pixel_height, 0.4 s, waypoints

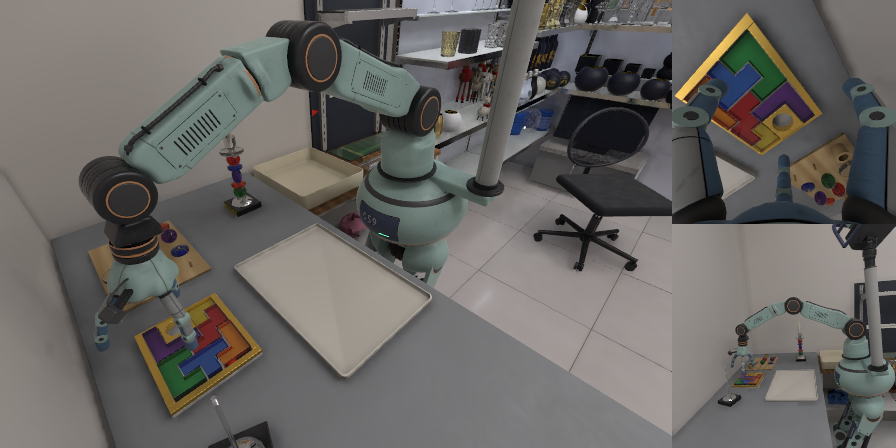R -310 450 355, -9 99 -7, -89 -5 45, 139, tips 0 -76 148, 67 39 147, -68 39 147. Base. Camera 542, -1 57 82, 100 2 0

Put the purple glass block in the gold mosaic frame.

R164287155484500514503t500494499i503502499m497502499 B500500500
